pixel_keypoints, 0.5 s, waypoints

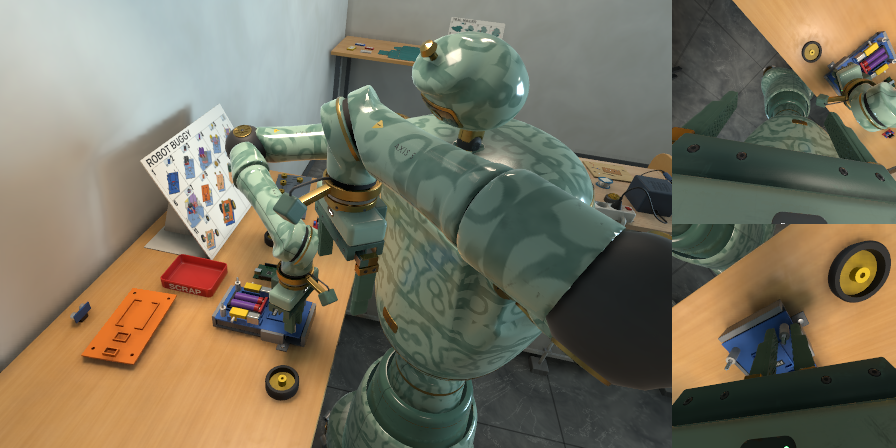R -89 204 858, -9 81 57, -45 48 -75, 18. L 7 68 562, -9 81 57, -37 -56 74, 110. Base. Camera 728, 9 -81 -57

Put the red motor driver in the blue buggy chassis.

R457569485461626487451644486 L513462500 B500500500
